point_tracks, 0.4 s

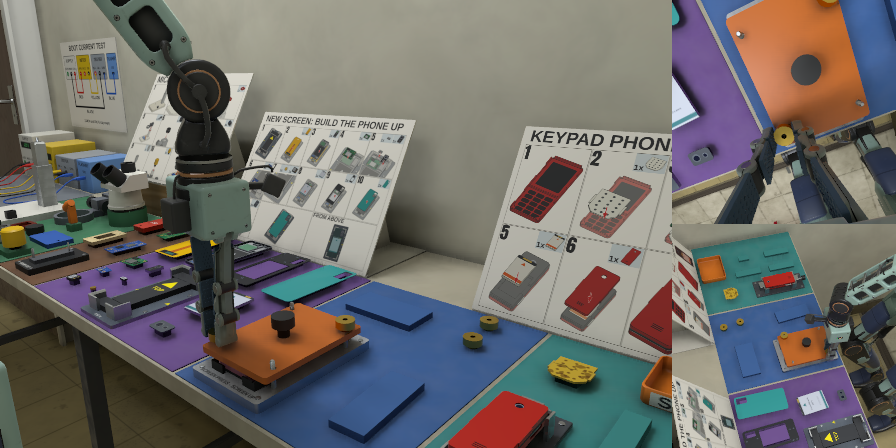R -145 122 695, 2 96 28, 64 20 -74, 23. Base. Camera 366, -3 -96 -27
0: (209.3, 228.9, 0.662)
1: (208.9, 316.3, 0.711)
2: (226.0, 327.8, 0.679)
base: (0.000, 0.000, 0.000)

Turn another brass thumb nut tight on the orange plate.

0: (209.1, 228.9, 0.662)
1: (193.7, 322.0, 0.697)
2: (240.9, 322.5, 0.692)
